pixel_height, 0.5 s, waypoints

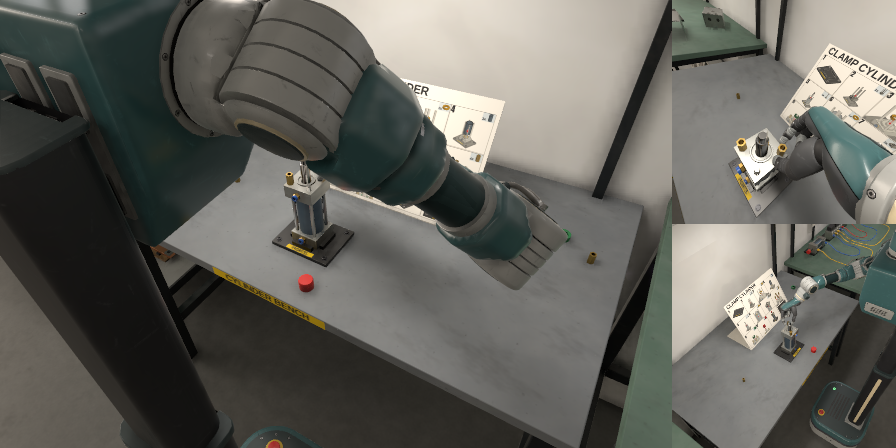R -63 580 802, -43 90 0, 1 1 100, 10, tips 14 29 124, 16 63 126, 7 45 63, -10 42 56, -22 41 51. Base. Camera 771, -4 67 74, 100 6 0

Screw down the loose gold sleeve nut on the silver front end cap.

R320167193500395501499t501501500i500500500m499498510r500498506l501498506 B500500500
